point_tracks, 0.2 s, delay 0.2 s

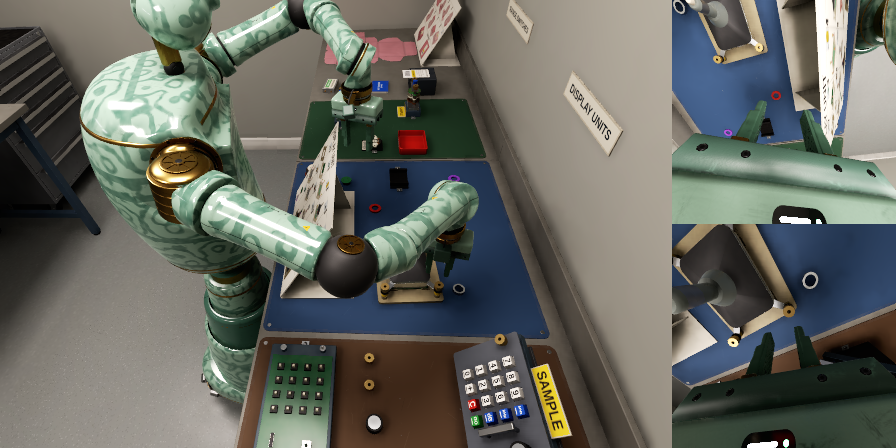R 234 103 885, 5 70 71, 96 17 -23, 30. L 55 -201 959, 6 70 71, -89 -28 36, 49. Base. Camera 848, -5 -70 -71
0: (444.8, 232.2, 0.800)
1: (426.0, 265.8, 0.891)
2: (448.0, 270.0, 0.879)
10: (356.0, 97.2, 0.874)
11: (344.7, 139.4, 0.972)
12: (369.9, 145.1, 0.947)
base: (0.000, 0.000, 0.000)

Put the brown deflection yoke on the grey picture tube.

0: (444.8, 232.1, 0.800)
1: (426.0, 265.8, 0.891)
2: (448.1, 270.0, 0.879)
10: (334.1, 82.2, 0.937)
11: (323.0, 124.0, 1.032)
12: (350.5, 127.1, 1.014)
